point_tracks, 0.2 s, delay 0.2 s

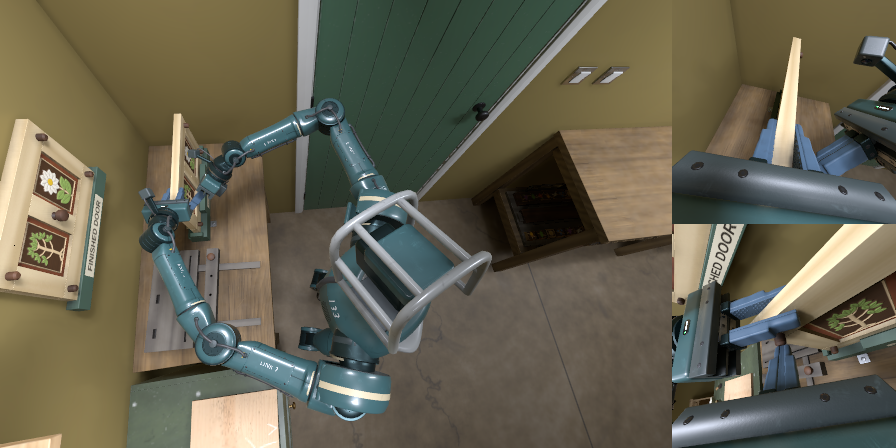R -436 -58 918, -68 69 24, -20 -49 85, 0. L -480 -94 904, -19 -62 76, 98 -8 18, 22. Base. Camera 1132, 13 -34 -93
0: (214.7, 175.3, 0.889)
1: (190.9, 205.5, 0.910)
2: (192.2, 202.6, 0.926)
10: (165.0, 215.7, 0.812)
11: (182.1, 191.2, 0.907)
12: (167.1, 192.0, 0.900)
base: (0.000, 0.000, 0.000)

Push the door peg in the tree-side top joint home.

0: (209.9, 175.3, 0.885)
1: (185.7, 205.4, 0.905)
2: (187.1, 202.5, 0.921)
10: (166.6, 215.3, 0.814)
11: (181.3, 191.0, 0.908)
12: (170.7, 191.6, 0.903)
